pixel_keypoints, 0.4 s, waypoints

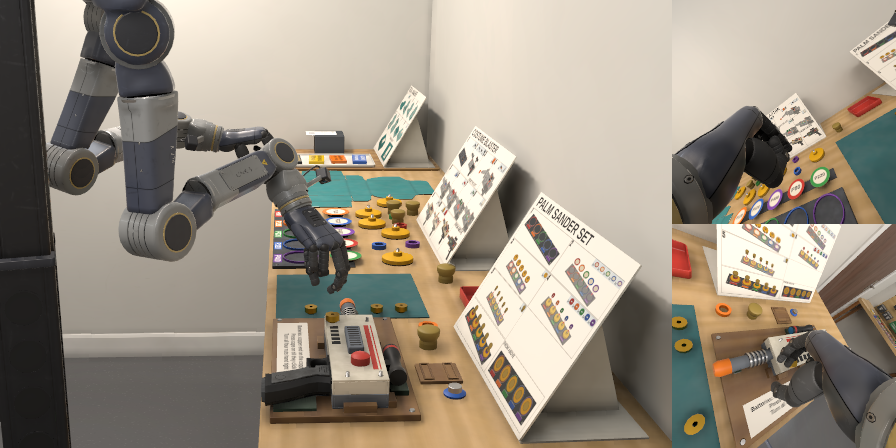R -20 104 1534, 0 96 28, 73 19 -66, 31, tips 15 24 124, 24 70 125, 7 70 125, -10 40 67, -21 39 60. L -132 -122 1881, 64 73 24, -77 62 14, 0, tips 21 -44 80, 17 -48 124, 6 -44 74, -10 -40 66, -22 -39 59. Base. Camera 614, 1 -96 -27

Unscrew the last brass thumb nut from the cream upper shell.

R494499473488591478498605469t500500500i500500500m500500500r500500500l500500500 Lt500500501i500500500m500500500r500500500l500500500 B500500500
